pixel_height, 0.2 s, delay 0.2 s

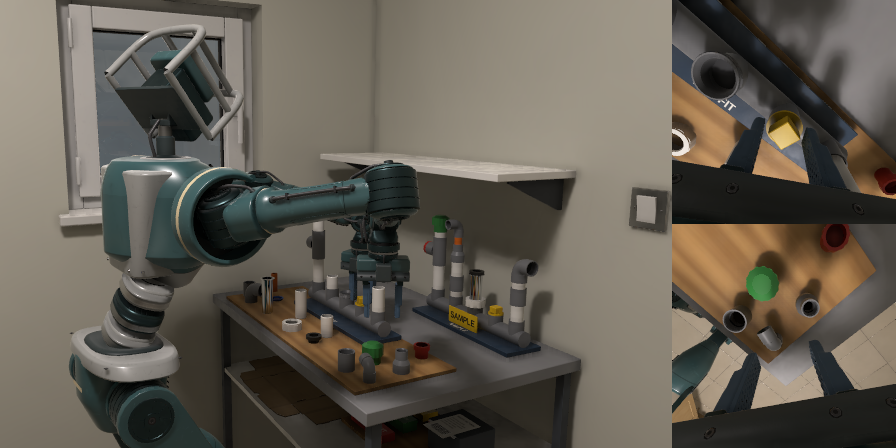R 103 412 1313, 0 100 1, 100 0 -3, 54. L 74 467 1612, 0 100 0, 85 1 -53, 42. Base. Camera 568, 0 17 99, 100 -1 0

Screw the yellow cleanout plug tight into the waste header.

R381310156 L362296102501392499500 B500500500
